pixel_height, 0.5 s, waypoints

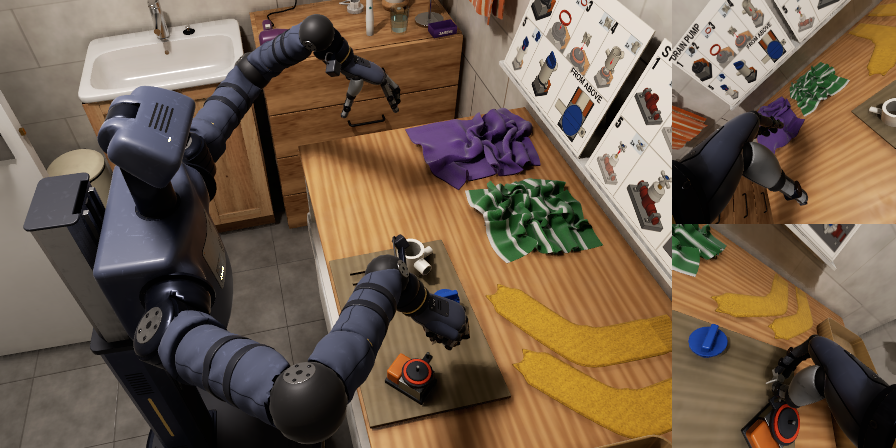R 145 943 593, 0 100 0, 99 0 -12, 11, tips 16 32 124, 23 58 125, 7 58 125, -10 41 57, -21 40 52. L 31 762 1086, 0 100 0, -99 0 -14, 96, tips 15 12 123, 21 -106 124, 4 -106 125, -13 -107 122, -28 -104 102. Camera 1050, -4 72 69, 100 6 0

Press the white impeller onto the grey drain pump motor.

R420358113501469500489t501517495i500493498m499491496r500502499l500501499 L369109289500500500500
